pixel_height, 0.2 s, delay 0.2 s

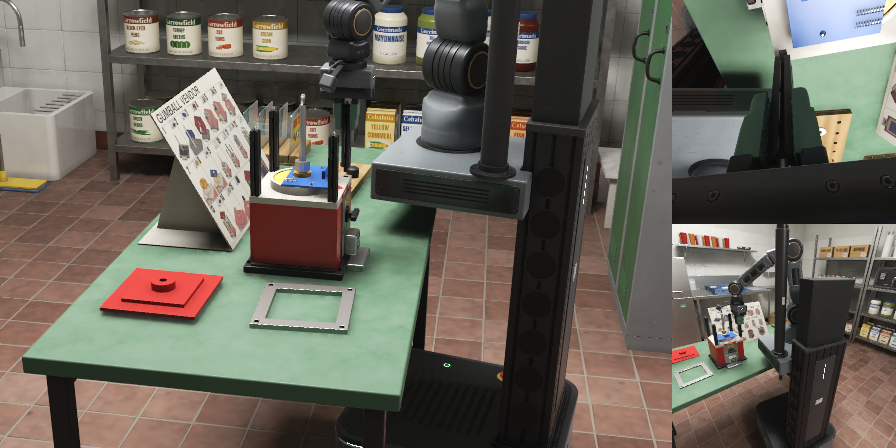R 28 463 1695, 0 100 0, -98 0 17, 16. Base. Camera 718, 1 37 93, 100 -2 0

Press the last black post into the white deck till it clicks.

R346126245500500500484 B500500500
